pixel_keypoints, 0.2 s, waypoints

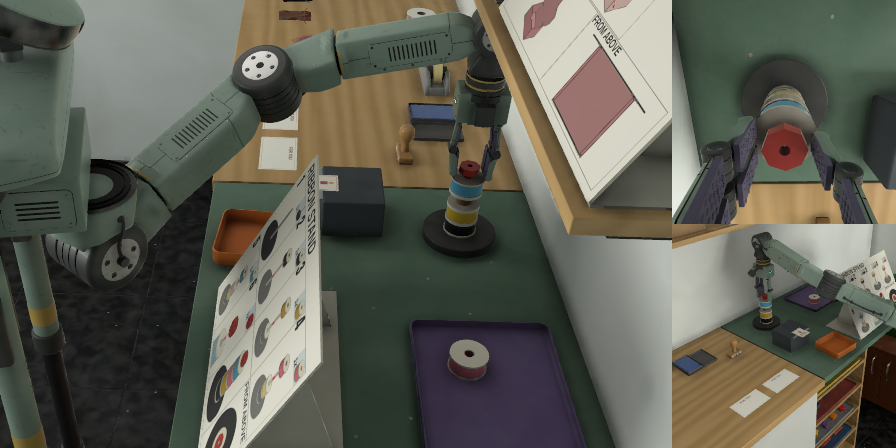R 230 -101 1443, -5 81 59, -100 -4 -4, 45. Base. Camera 910, 5 -81 -59

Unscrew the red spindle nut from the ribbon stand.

R643318500650419491615402509
